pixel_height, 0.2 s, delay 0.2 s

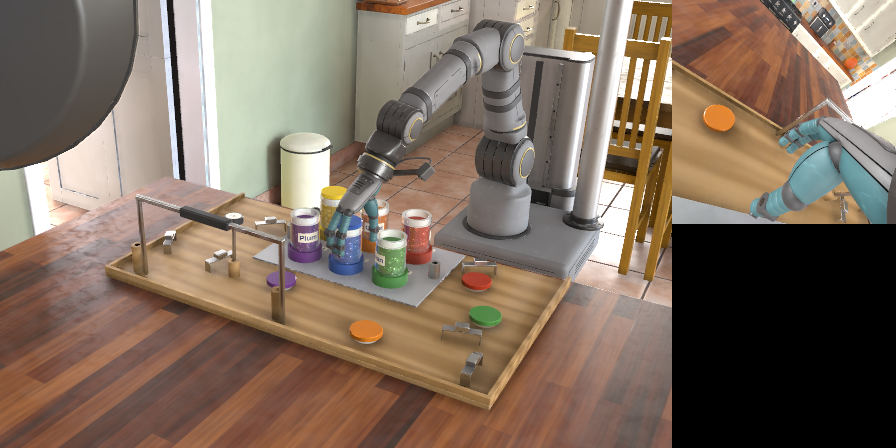R 43 582 1183, 2 100 0, -77 1 -63, 66, tips 12 0 105, 21 78 105, 5 78 105. Base. Camera 705, 1 42 91, 100 -2 0

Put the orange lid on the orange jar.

R364300070500500502501t500500500i500500500m500499500 B500500500
